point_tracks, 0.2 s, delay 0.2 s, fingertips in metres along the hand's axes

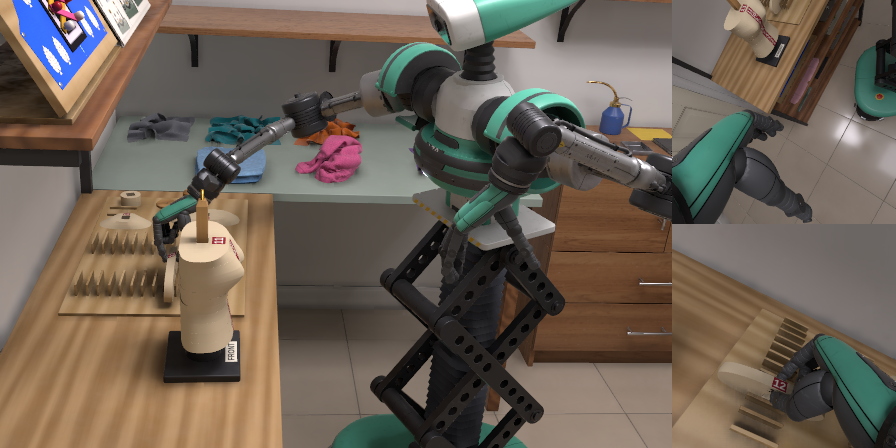R -355 68 1799, -4 99 15, -99 -3 -10, 5, tips 15 31 125, 17 57 126, 6 44 69, -10 40 61, -21 40 55. L 231 61 1232, 27 92 27, 88 -13 -46, 96, tips 15 12 123, 21 -106 124, 4 -106 125, -13 -107 122, -28 -104 102. Base. Camera 910, 6 -91 -41
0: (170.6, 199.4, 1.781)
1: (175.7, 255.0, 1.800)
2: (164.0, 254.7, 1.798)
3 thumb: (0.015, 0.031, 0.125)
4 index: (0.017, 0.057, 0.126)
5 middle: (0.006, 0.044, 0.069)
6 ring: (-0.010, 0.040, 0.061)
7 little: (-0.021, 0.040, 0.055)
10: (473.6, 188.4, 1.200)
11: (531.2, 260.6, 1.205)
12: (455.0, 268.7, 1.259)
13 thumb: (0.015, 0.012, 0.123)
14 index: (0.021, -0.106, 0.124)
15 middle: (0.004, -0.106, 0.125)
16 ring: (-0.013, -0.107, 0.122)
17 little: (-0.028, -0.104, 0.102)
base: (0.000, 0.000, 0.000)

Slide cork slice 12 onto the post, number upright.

0: (170.3, 194.0, 1.776)
1: (174.4, 249.8, 1.795)
2: (164.9, 249.5, 1.793)
3 thumb: (0.016, 0.047, 0.120)
4 index: (0.018, 0.042, 0.120)
5 middle: (0.006, 0.044, 0.065)
6 ring: (-0.010, 0.041, 0.057)
7 little: (-0.021, 0.040, 0.052)
10: (473.7, 188.5, 1.199)
11: (531.3, 260.7, 1.205)
12: (455.1, 268.8, 1.258)
